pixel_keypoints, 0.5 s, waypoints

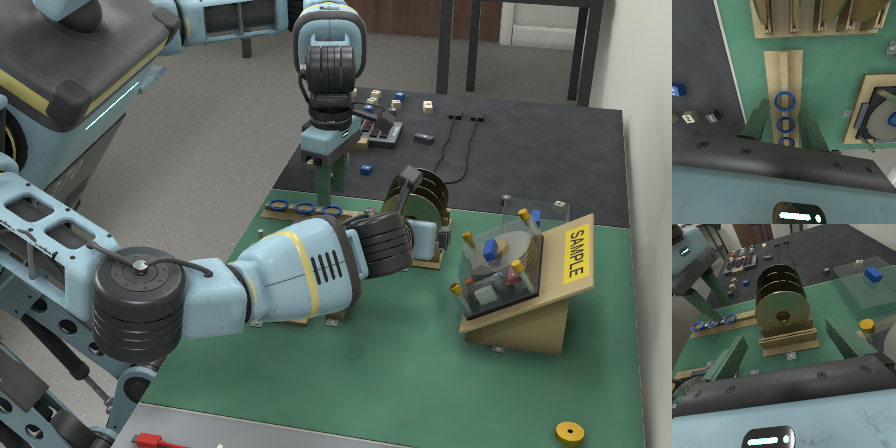R 98 8 1339, 21 -9 97, 97 12 -20, 110. L -7 -52 1488, 0 86 51, -48 45 -75, 41. Base. Camera 765, 0 -86 -51

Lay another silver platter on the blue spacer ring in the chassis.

R557517520526497518613513519 L494352501486465501504441501 B500500500
